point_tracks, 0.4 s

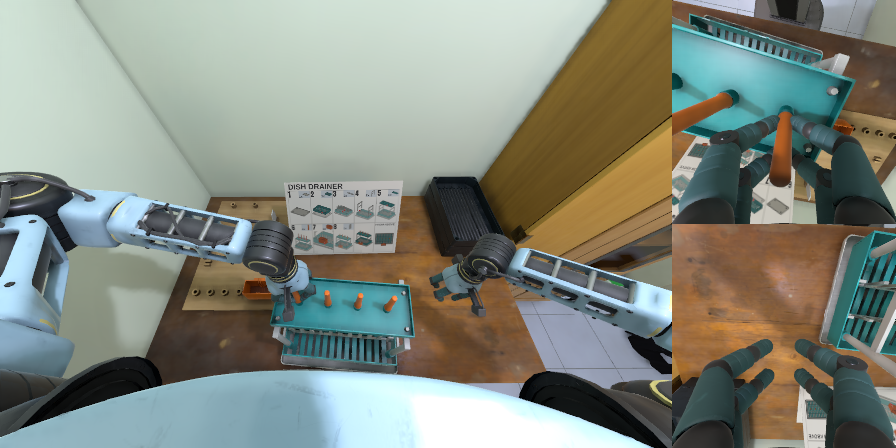R 307 187 625, 0 56 83, -100 5 -3, 22, tips 19 -19 131, 19 19 131, -19 19 131, -19 -19 131. L -94 159 537, 5 55 83, -98 18 -6, 7, tips 19 12 129, 19 -11 130, -19 -5 130, -19 4 130. Base. Camera 830, 0 -57 -82
0: (465.8, 273.9, 0.526)
1: (452.5, 289.7, 0.626)
2: (437.8, 290.6, 0.625)
3: (0.019, -0.019, 0.131)
4: (0.019, 0.019, 0.131)
5: (-0.019, 0.019, 0.131)
6: (-0.019, -0.019, 0.131)
10: (283.8, 270.6, 0.438)
11: (290.4, 290.4, 0.537)
12: (301.5, 288.2, 0.538)
13: (0.019, 0.012, 0.129)
14: (0.019, -0.011, 0.130)
15: (-0.019, -0.005, 0.130)
16: (-0.019, 0.004, 0.130)
base: (0.000, 0.000, 0.000)

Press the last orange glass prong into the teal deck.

0: (465.9, 274.0, 0.526)
1: (452.6, 289.8, 0.626)
2: (437.8, 290.6, 0.624)
3: (0.019, -0.019, 0.130)
4: (0.019, 0.020, 0.131)
6: (-0.019, -0.020, 0.131)
10: (284.8, 272.7, 0.448)
11: (292.6, 291.4, 0.547)
12: (300.7, 289.8, 0.548)
13: (0.019, -0.017, 0.110)
14: (0.020, 0.034, 0.086)
15: (-0.019, 0.039, 0.084)
16: (-0.019, -0.039, 0.085)
